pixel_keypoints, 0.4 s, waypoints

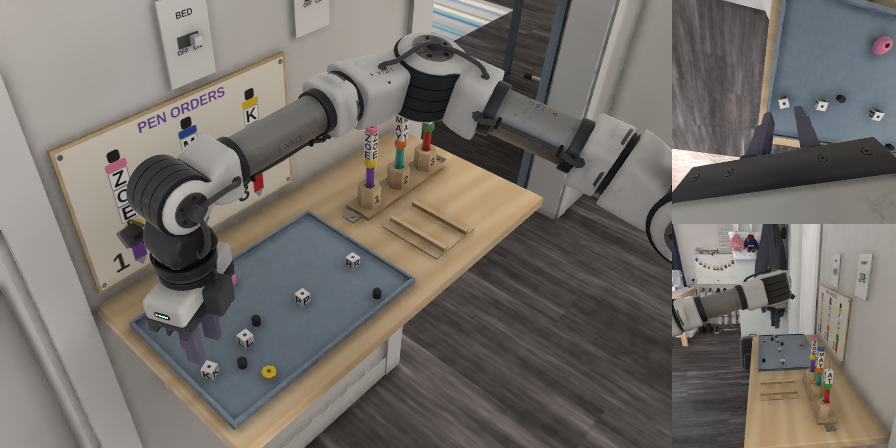R -159 142 760, 1 76 65, 34 -61 71, 29. Camera 670, -1 -76 -65

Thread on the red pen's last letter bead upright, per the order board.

R358608542363729539382684537
